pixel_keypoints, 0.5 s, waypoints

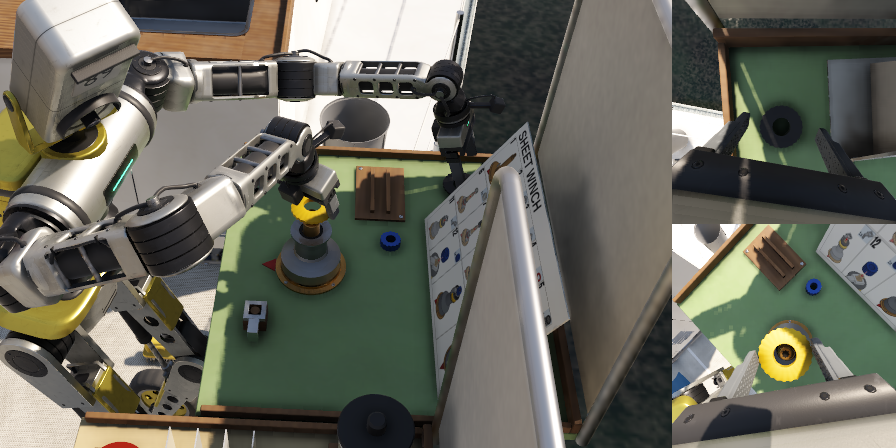R -40 -38 1396, 16 42 89, 84 42 -34, 73. L 261 -115 1626, 29 71 64, -30 70 -65, 92. Base. Camera 1184, 3 -67 -74

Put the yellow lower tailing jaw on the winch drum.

R462428510456462508495491510 L616342500 B500500500
